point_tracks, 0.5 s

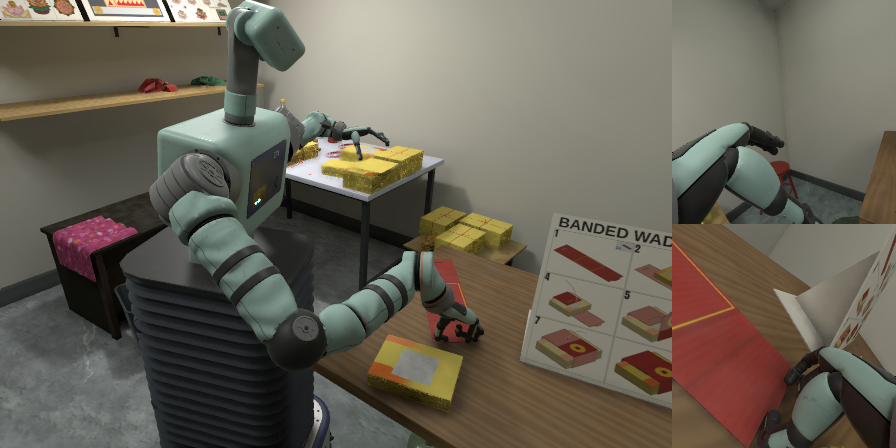R 253 248 894, -1 91 42, 100 4 -6, 22, tips 14 15 91, 14 62 91, 5 38 53. L 118 -233 1345, 53 81 -26, -85 51 -14, 81, tips 13 10 103, 18 -89 104, 3 -89 105. Base. Camera 602, 1 -91 -42
0: (463.6, 293.8, 0.844)
1: (445.8, 341.3, 0.896)
2: (466.0, 342.3, 0.893)
3: (0.014, 0.015, 0.091)
4: (0.014, 0.062, 0.091)
5: (0.005, 0.038, 0.053)
10: (351.9, 120.2, 1.376)
11: (359.1, 156.6, 1.338)
12: (385.8, 141.0, 1.352)
13: (0.013, 0.010, 0.103)
14: (0.018, -0.089, 0.104)
15: (0.003, -0.089, 0.105)
base: (0.000, 0.000, 0.000)

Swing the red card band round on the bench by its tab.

0: (452.8, 290.8, 0.858)
1: (439.6, 337.3, 0.912)
2: (452.4, 339.1, 0.906)
3: (0.014, 0.021, 0.089)
4: (0.015, 0.056, 0.090)
10: (351.9, 120.2, 1.376)
11: (359.1, 156.6, 1.338)
12: (385.8, 141.1, 1.352)
